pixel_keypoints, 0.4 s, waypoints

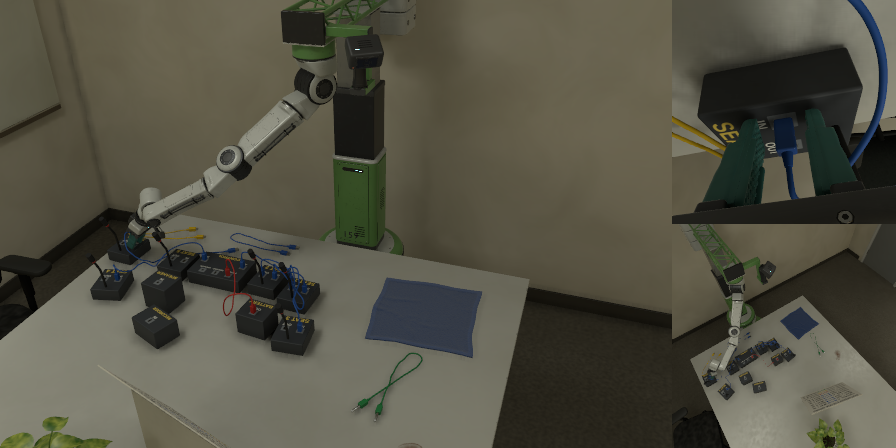R -732 64 2362, -45 64 62, -40 48 -78, 34. Base. Camera 1314, -3 -86 -51

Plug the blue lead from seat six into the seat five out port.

R311462474307490475298501475 B500500500
